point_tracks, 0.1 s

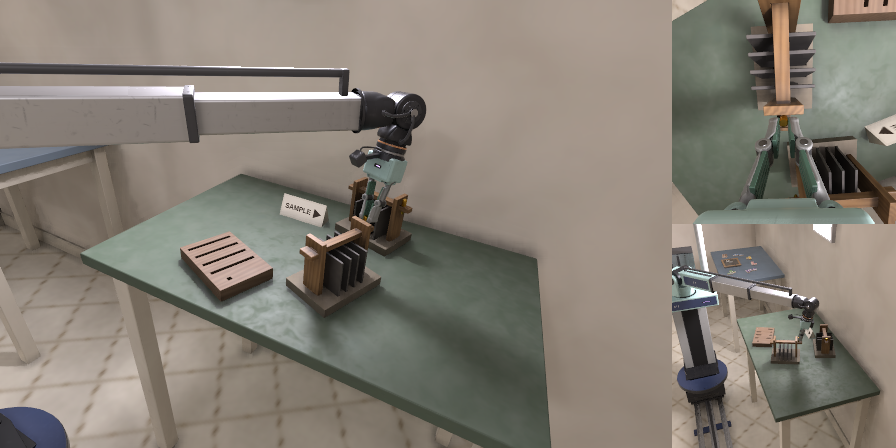R 74 -22 802, -27 91 32, -69 -41 60, 10. Base. Camera 1370, 9 -86 -50
0: (385.6, 160.9, 0.764)
1: (373.7, 215.8, 0.793)
2: (363.6, 210.4, 0.811)
base: (0.000, 0.000, 0.000)

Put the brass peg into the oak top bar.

0: (385.0, 164.0, 0.767)
1: (371.5, 217.7, 0.800)
2: (364.8, 214.0, 0.812)
